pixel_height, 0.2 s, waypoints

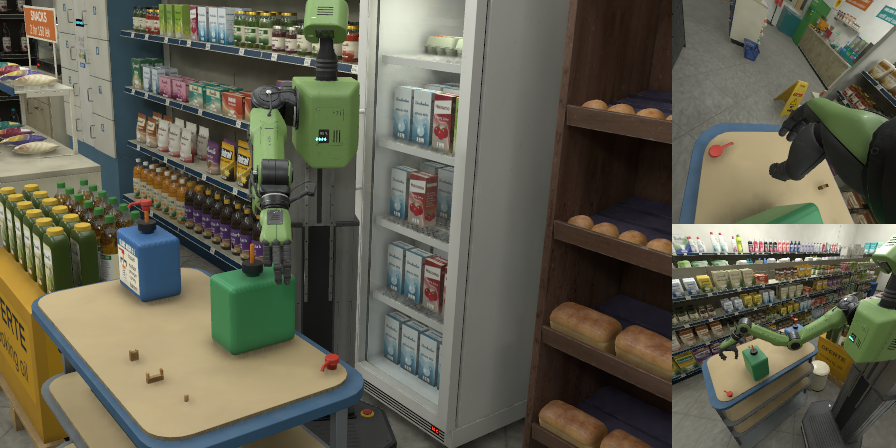R -100 579 1522, 4 100 -3, 3 -3 -100, 46, tips 15 16 124, 24 77 125, 6 78 125, -10 40 66. Base. Camera 801, 1 29 96, 100 -2 0

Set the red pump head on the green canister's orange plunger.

R282282201t500500500i500500500m500499500r500500500
